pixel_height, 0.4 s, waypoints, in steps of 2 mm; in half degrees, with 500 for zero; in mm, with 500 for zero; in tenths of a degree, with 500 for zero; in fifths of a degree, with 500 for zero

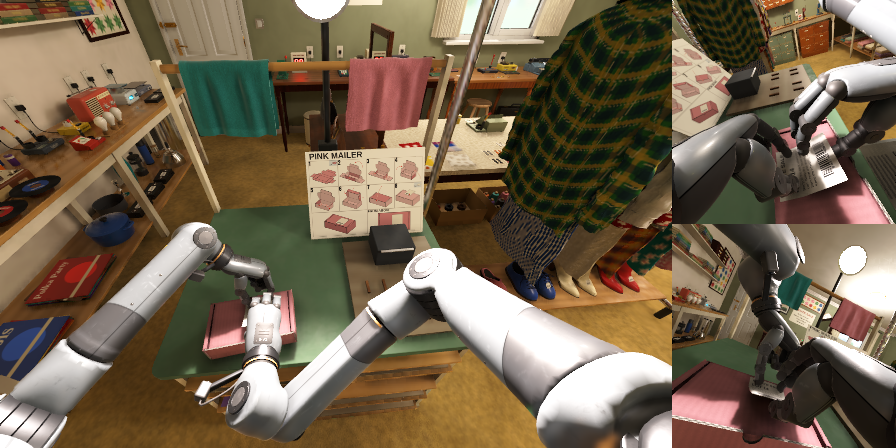R -182 564 288, -24 79 57, 7 -57 82, 29, tips 17 23 124, 25 68 125, 6 68 124, -15 69 121. L -199 581 340, 8 94 -33, -92 -6 -39, 15, tips 17 -24 124, 25 -67 125, 6 -44 75, -13 -40 67. Base. Head -6 43. Camera 1454, 0 68 73, 100 0 0

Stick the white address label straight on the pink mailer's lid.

R259314445500500500501t501500500i500500501r500500500 L258301432500500500498t499497499i500498500m500500500r500500500 B500500500 E501500
